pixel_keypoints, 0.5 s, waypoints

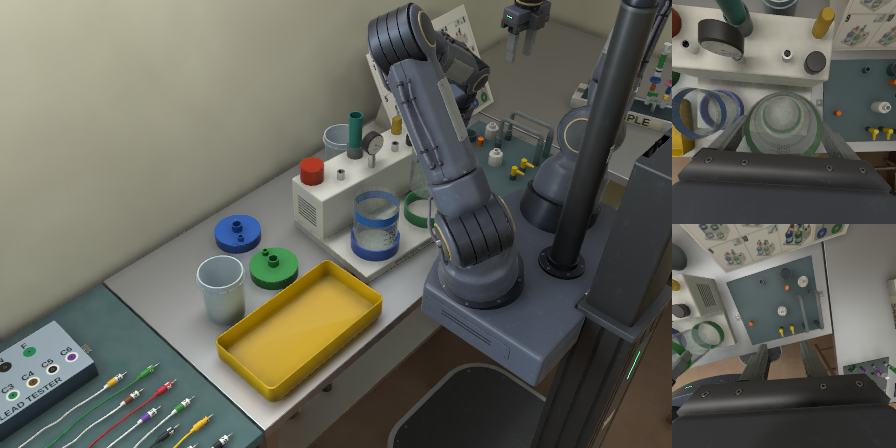R 434 -405 1653, 0 75 66, 81 -39 44, 46. L 219 -172 1555, -18 58 79, 76 -42 49, 100. Base. Camera 1121, 0 -75 -66

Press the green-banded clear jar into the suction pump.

R690172500 L611351518612392515578420519 B500500500
